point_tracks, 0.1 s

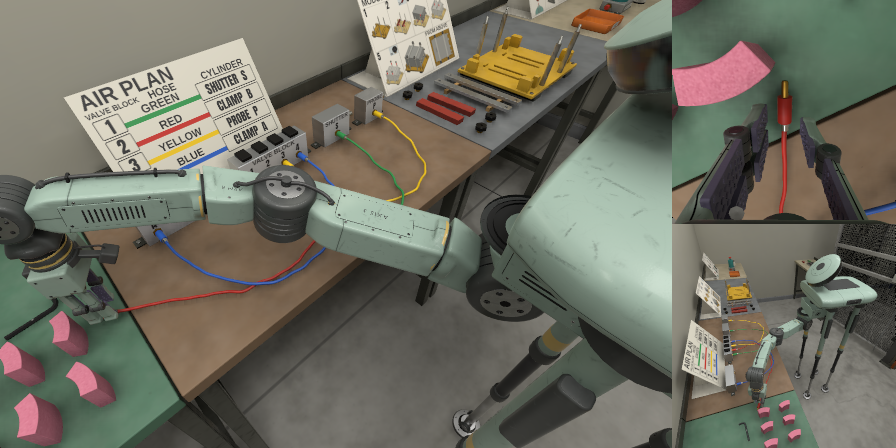R -425 146 647, 2 67 74, -25 -71 65, 30. Base. Camera 608, -2 -67 -74
0: (62.1, 264.7, 0.558)
1: (98.7, 315.5, 0.630)
2: (103.6, 291.6, 0.663)
base: (0.000, 0.000, 0.000)

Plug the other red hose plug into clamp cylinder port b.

0: (69.1, 270.5, 0.571)
1: (104.1, 319.7, 0.643)
2: (108.7, 296.1, 0.676)
